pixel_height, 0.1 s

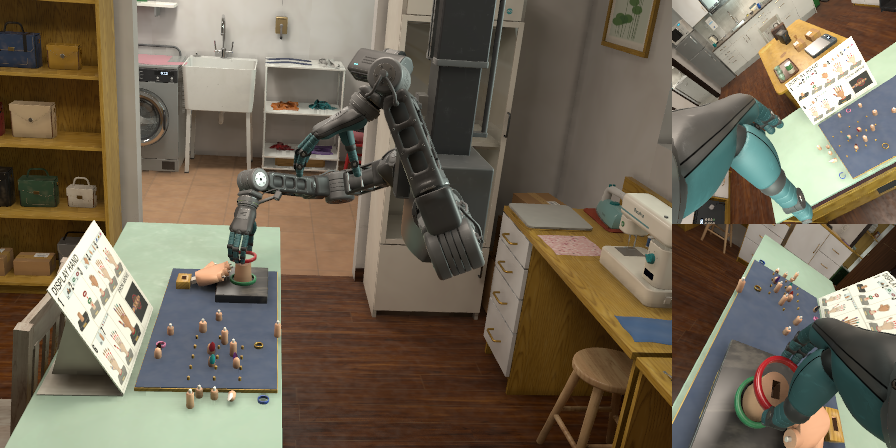R -210 855 1963, 0 100 -2, -18 -2 -98, 72, tips 15 5 124, 21 91 125, 4 92 125, -12 87 122. L 14 419 1414, 0 100 0, 100 0 7, 96, tips 15 12 123, 21 -106 124, 4 -106 125, -13 -107 122. Base. Camera 980, 2 35 94, 100 -7 0

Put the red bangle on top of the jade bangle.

R244254122500500500485t501516499i499490500m500494499r500500500 L328169562 B500500500
